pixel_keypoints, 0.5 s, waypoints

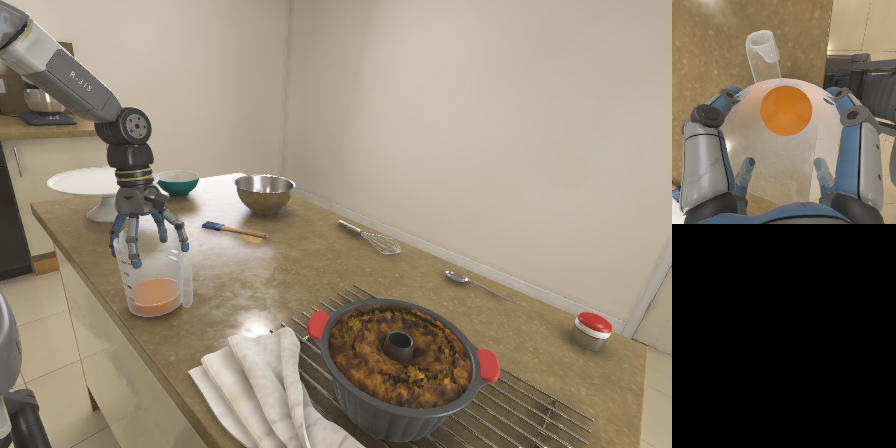R -359 48 687, 5 95 31, -100 7 -6, 113, tips 0 -63 123, 61 0 124, 0 64 125, -61 0 124. Camera 1384, 10 -91 -39

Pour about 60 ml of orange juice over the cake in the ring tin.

R304425457351516458286524459t499531501i456496497m495461502r550496493
